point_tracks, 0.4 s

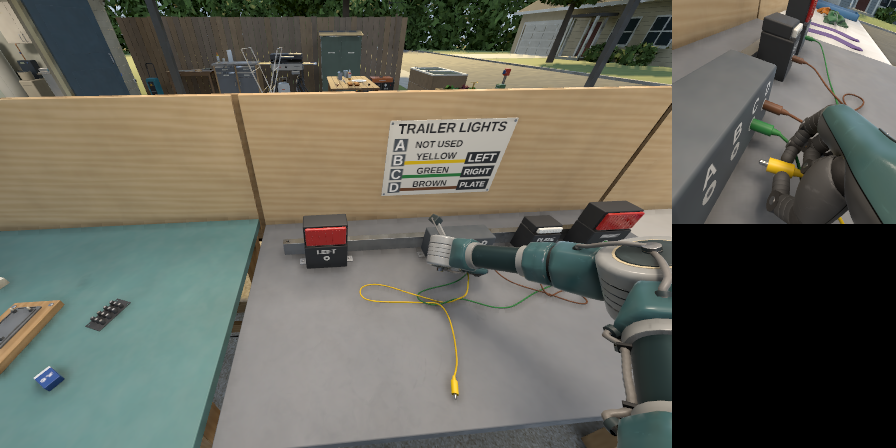R 387 125 759, 16 47 87, 98 -20 -8, 2, tips 18 34 106, 18 57 108, 7 45 63, -10 42 56, -22 42 51. Base. Camera 592, 0 -80 -60
0: (474.6, 249.0, 0.654)
1: (458.1, 264.5, 0.759)
2: (465.5, 263.2, 0.758)
3: (0.018, 0.034, 0.106)
4: (0.018, 0.057, 0.108)
5: (0.007, 0.045, 0.063)
6: (-0.010, 0.042, 0.056)
7: (-0.022, 0.042, 0.051)
base: (0.000, 0.000, 0.000)

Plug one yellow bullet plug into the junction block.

0: (473.2, 248.4, 0.659)
1: (457.6, 263.8, 0.764)
2: (464.3, 262.7, 0.762)
3: (0.018, 0.041, 0.103)
4: (0.020, 0.050, 0.104)
5: (0.007, 0.045, 0.064)
7: (-0.021, 0.041, 0.052)
